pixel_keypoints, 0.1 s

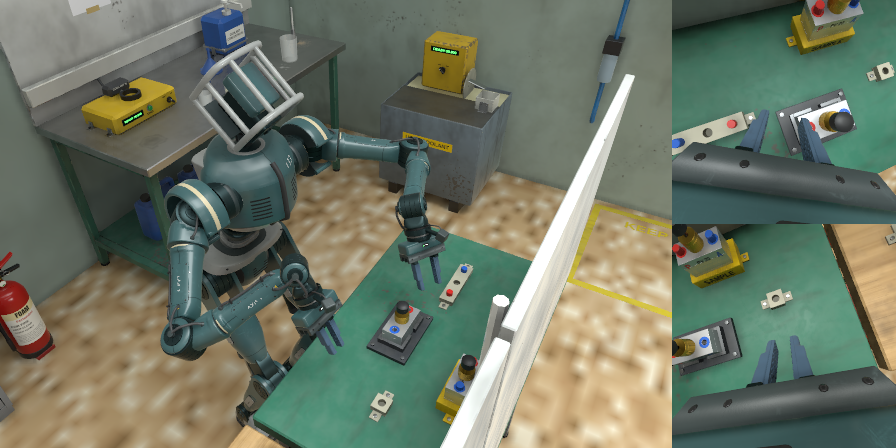R -3 279 1264, 42 86 30, -61 51 -60, 18. L 243 152 1435, 24 95 21, -89 30 -34, 42. Base. Camera 2007, -3 -78 -63

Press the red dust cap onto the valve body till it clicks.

R475616500 L594515526594585526613573525 B500500500
